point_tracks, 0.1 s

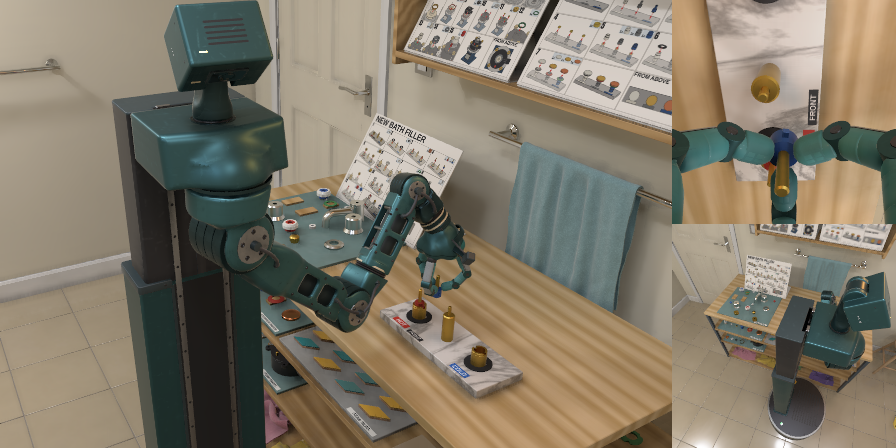R 214 141 1506, -2 90 43, -100 -2 0, 16, tips 0 -17 136, 14 8 135, -14 8 135. Base. Camera 899, 1 -91 -42
0: (439.9, 239.0, 1.454)
1: (444.0, 289.5, 1.505)
2: (426.9, 289.2, 1.506)
3: (0.000, -0.017, 0.136)
4: (0.014, 0.008, 0.135)
5: (-0.014, 0.008, 0.135)
base: (0.000, 0.000, 0.000)

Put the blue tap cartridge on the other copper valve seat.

0: (439.3, 238.6, 1.456)
1: (440.1, 289.1, 1.507)
2: (429.9, 288.9, 1.507)
3: (0.000, -0.007, 0.129)
4: (0.002, 0.001, 0.126)
5: (-0.002, 0.001, 0.126)
base: (0.045, 0.000, 0.000)
